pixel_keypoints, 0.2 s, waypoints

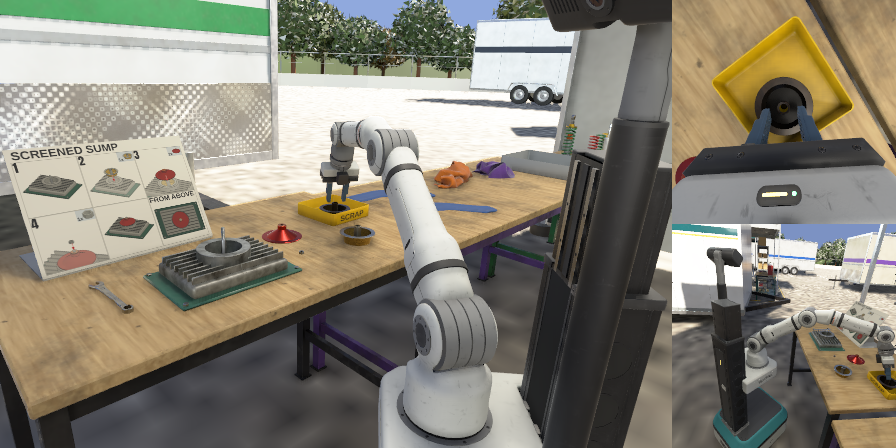R 1 -84 1467, -11 78 62, 97 -6 25, 38. Base. Camera 461, 3 -95 -32

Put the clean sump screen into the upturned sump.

R507404475495455477510453475
